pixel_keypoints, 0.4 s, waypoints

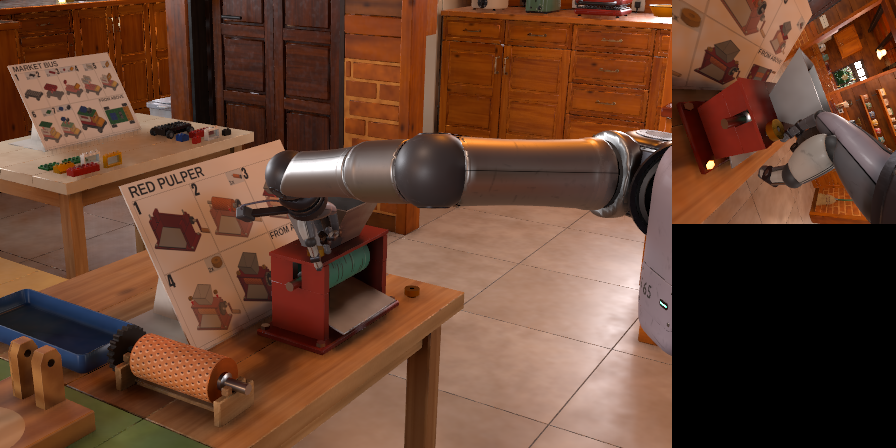R -21 50 1392, 20 90 38, 21 -42 88, 28, tips 13 10 104, 11 65 105, 5 36 62, -9 34 55. Base. Camera 656, 1 -95 -32

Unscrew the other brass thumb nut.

R462436518474548516481526519t500500500i501502500m500500500r500500500 B500500500
